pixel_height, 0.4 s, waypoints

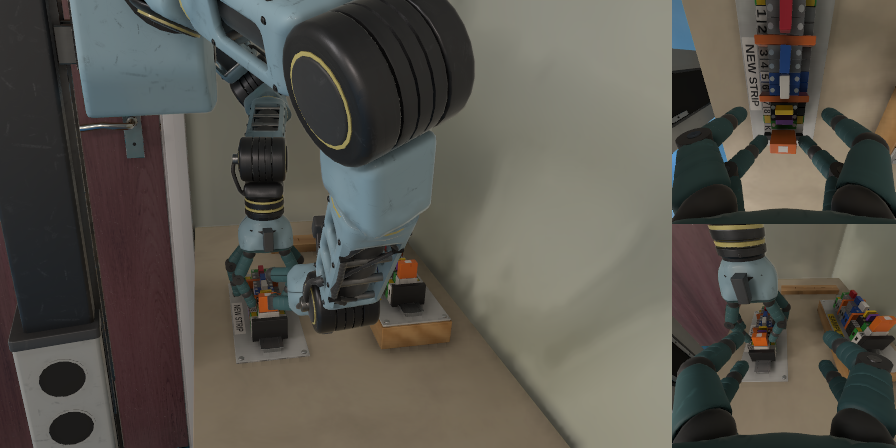R -28 399 733, -19 41 89, 98 0 21, 81, tips 19 -49 131, 19 49 131, -19 49 131, -19 -50 131. L -99 467 828, 1 100 -2, 98 -1 22, 77, tips 18 47 131, 19 -46 131, -19 -27 133, -19 25 133. Base. Camera 542, 1 39 92, 100 -3 0

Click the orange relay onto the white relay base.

R308282143t500500500i500500500m500500500r500500500 L266253142500500500504t500501500i500498500m500478498r500523498 B500500500
